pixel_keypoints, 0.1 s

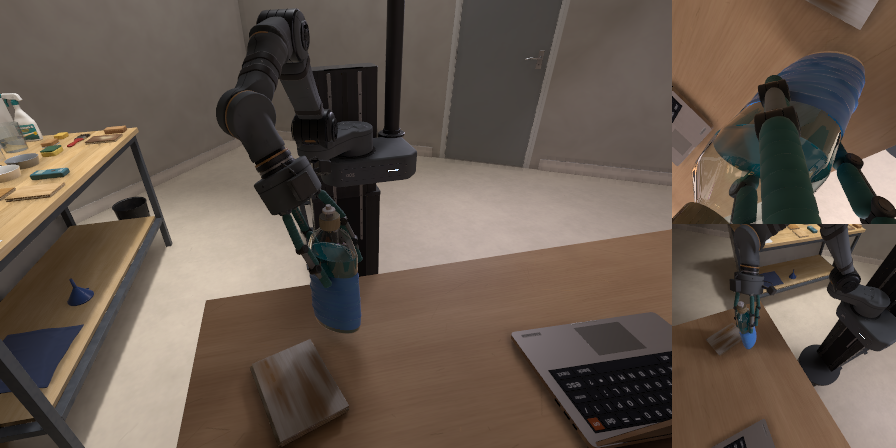R 1 75 640, 48 84 26, -87 46 16, 70. Camera 572, -5 -86 -51

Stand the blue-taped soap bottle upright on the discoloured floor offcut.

R449494442504570434463598439
